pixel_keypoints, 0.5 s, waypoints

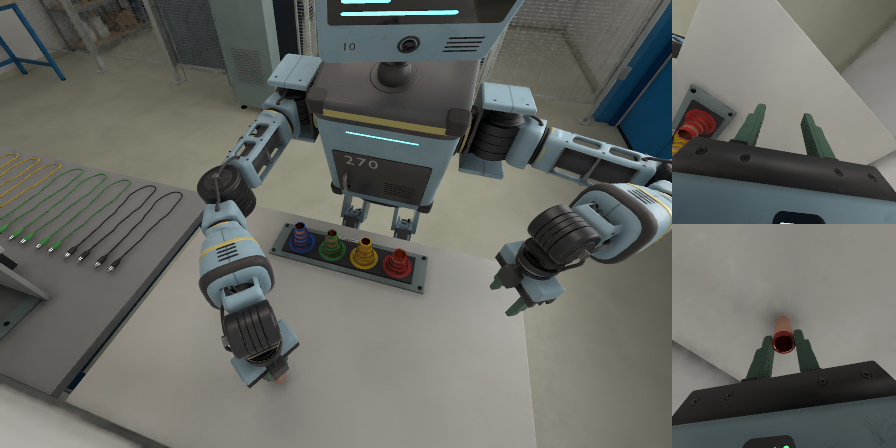R -125 296 616, 1 65 76, 74 -51 44, 29. L 352 153 626, -1 66 75, 20 74 -65, 51. Base. Camera 727, 0 -66 -75

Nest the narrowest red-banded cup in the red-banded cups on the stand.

R438662495440705500454685492 L695560500 B500500500
